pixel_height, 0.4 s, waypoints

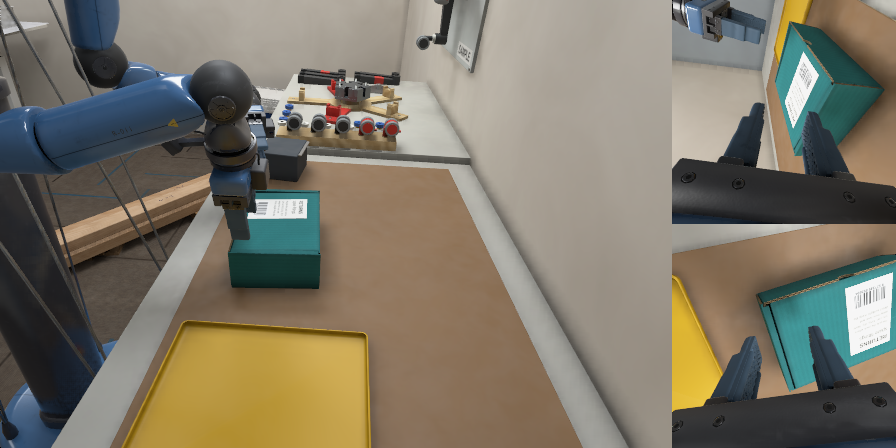R -130 361 580, 1 97 26, 2 -26 97, 50. L -143 364 849, 29 26 -92, -8 97 24, 40. Base. Camera 512, 3 53 85, 100 -5 0

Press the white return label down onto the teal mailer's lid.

done
